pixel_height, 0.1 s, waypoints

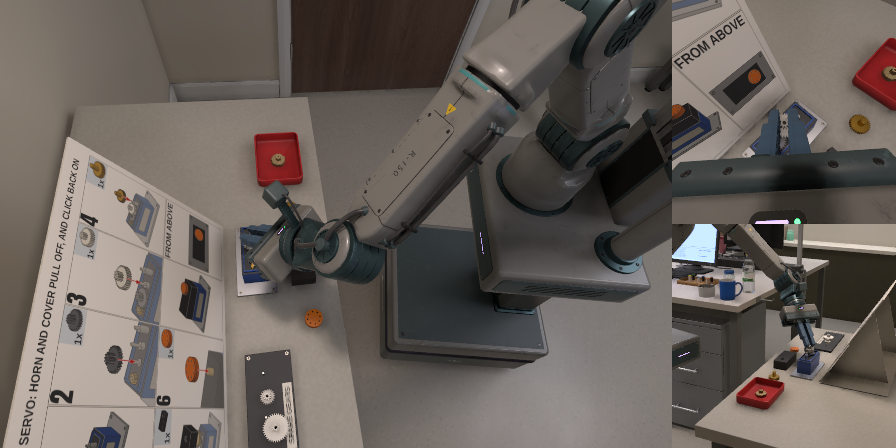R -82 599 310, -61 67 42, 56 -1 83, 8. Camera 688, 8 87 49, 100 -9 0

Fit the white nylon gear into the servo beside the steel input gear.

R252237082499500499492
